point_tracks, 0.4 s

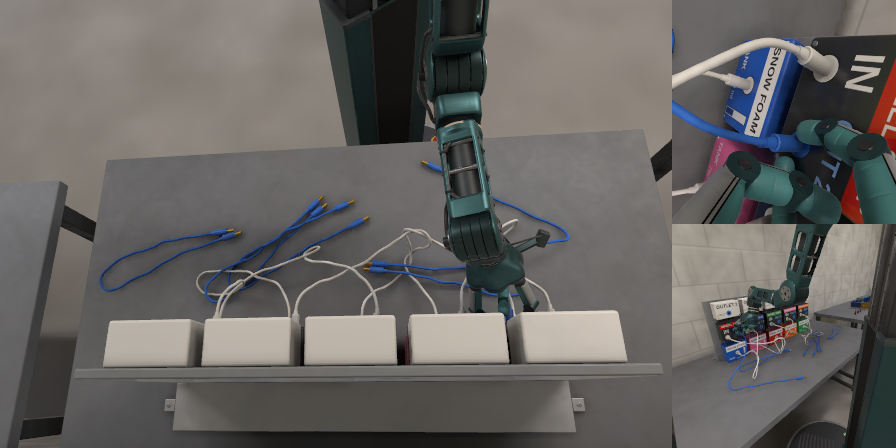R 300 157 838, 38 79 49, -24 59 -77, 32, tips 0 29 106, 18 11 154, -20 11 153. Base. Camera 1799, -11 -32 -94
0: (491.9, 261.7, 0.780)
1: (506.6, 302.5, 0.858)
2: (507.5, 324.4, 0.818)
3: (0.000, 0.029, 0.106)
4: (0.018, 0.011, 0.154)
5: (-0.020, 0.011, 0.153)
base: (0.000, 0.000, 0.000)

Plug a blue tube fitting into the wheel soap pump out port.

0: (491.8, 261.8, 0.780)
1: (506.5, 302.3, 0.859)
2: (507.5, 324.8, 0.818)
4: (0.020, 0.012, 0.153)
5: (-0.020, 0.012, 0.151)
